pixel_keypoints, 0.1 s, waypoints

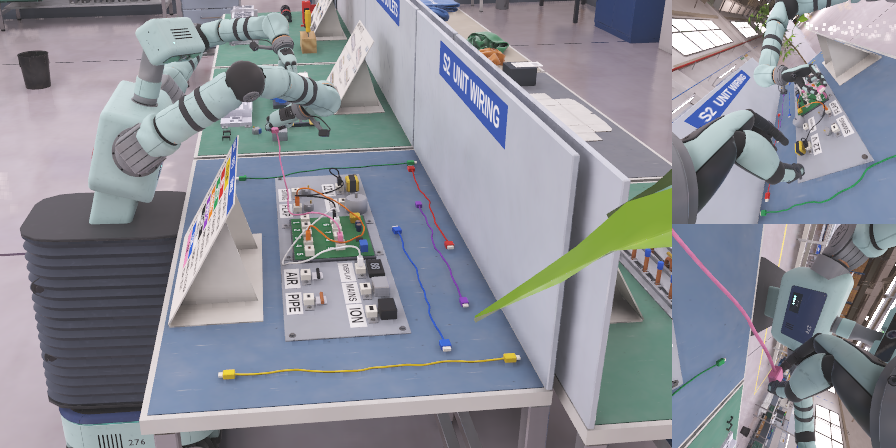R -164 -259 2160, -25 19 95, -95 14 -28, 7, tips 12 27 105, 12 55 106, 6 38 53. L -135 -401 2326, 9 97 22, -43 -16 89, 20, tips 13 -17 105, 13 -62 105, 5 -37 63. Base. Camera 1660, -2 -91 -42

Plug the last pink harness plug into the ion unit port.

R447335500443355499435357501t501508498i501491498m500500500 L449232500450294502457294498t500500500i500500500m500500500 B500446500
